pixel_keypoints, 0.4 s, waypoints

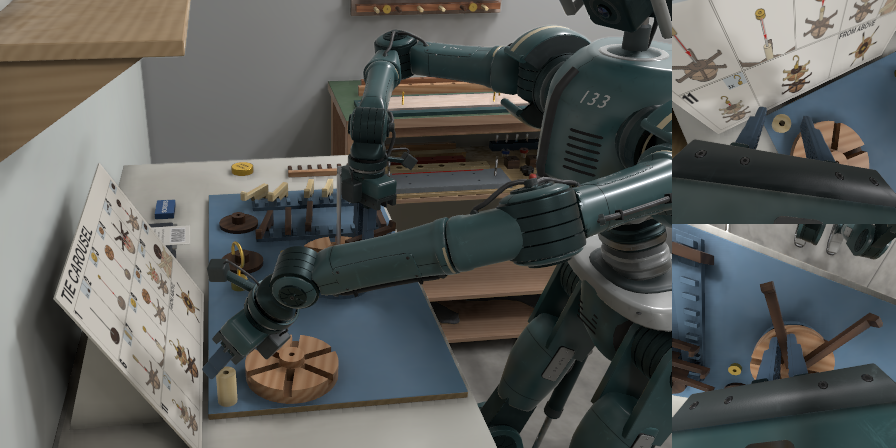R 51 19 1472, -3 91 42, 63 34 -70, 11. L -156 188 1127, -52 59 62, 51 -37 78, 48. Base. Camera 756, 1 -90 -44

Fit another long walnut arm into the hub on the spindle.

R530427501523516498530522503 L429632500 B500500500
